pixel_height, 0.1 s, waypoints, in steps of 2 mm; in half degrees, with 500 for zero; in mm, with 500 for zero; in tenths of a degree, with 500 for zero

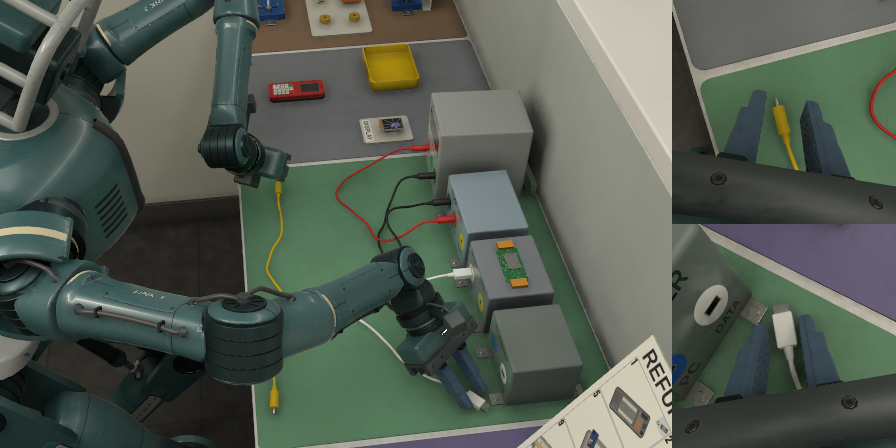R 183 1033 691, 51 74 -44, -66 0 -76, 25. L -118 990 1126, 27 74 62, 92 -2 -38, 29. Base. Camera 1849, -1 71 71, 100 1 0

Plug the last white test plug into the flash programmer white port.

R469392407500499500475 L272166430 B501500500
